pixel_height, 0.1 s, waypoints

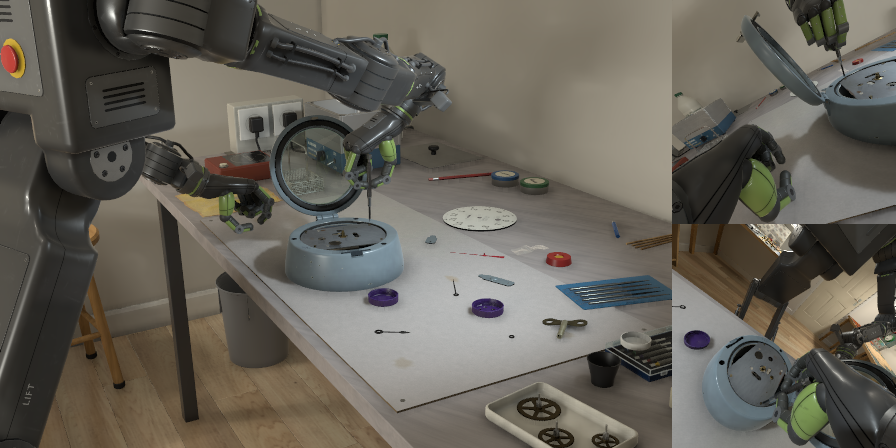R 37 431 1408, -8 100 -2, -91 -8 -40, 0, tips 18 36 106, 19 54 108, 7 45 62, -10 43 55, -22 42 50. L -172 529 1507, 37 93 -1, -79 31 -53, 3, tips 17 -34 107, 18 -60 107, 6 -43 74, -10 -40 66, -21 -39 59. Base. Camera 554, -1 33 94, 100 4 0

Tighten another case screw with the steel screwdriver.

R366192120500477499500t501505497i501495496m500500501r500500500l500500501 L256228025499499501501t500500500i500500500m500500500r500500499l500500500 B500501500
